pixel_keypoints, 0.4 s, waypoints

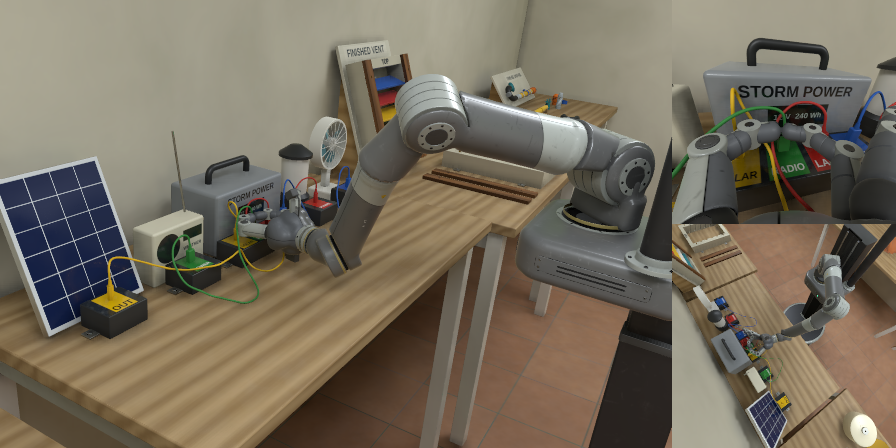R -191 -19 1506, -71 -28 64, 70 -23 67, 1, tips 0 -17 158, 30 125 157, 0 7 159, -30 125 157. Base. Camera 646, 9 -92 -37

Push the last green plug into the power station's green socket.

R451509501414488503419486499t500514493i500497502m500481488r500497503 B500500500
